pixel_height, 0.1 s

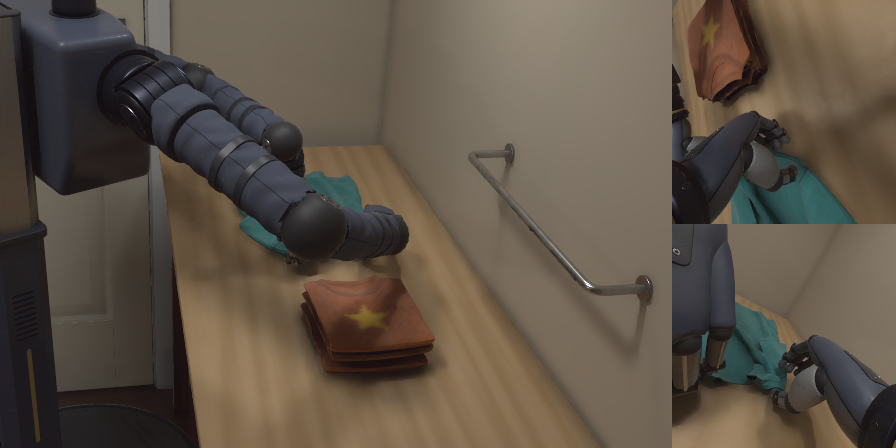R 116 830 1534, -11 87 47, 11 -46 88, 33, tips 15 23 124, 21 71 125, 4 71 125, -12 71 121, -28 73 110. L -35 829 1498, -11 88 47, -50 -46 74, 34, tips 15 -22 124, 22 -72 126, 4 -72 126, -13 -71 122, -28 -73 109. Camera 864, 3 46 89, 100 -7 0

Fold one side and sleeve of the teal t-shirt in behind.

R363243034500500500499t500500500i500500500m500500501r500500500l500500500 L286244039500500500499t500500500i500500500m500500500r500500500l500500499
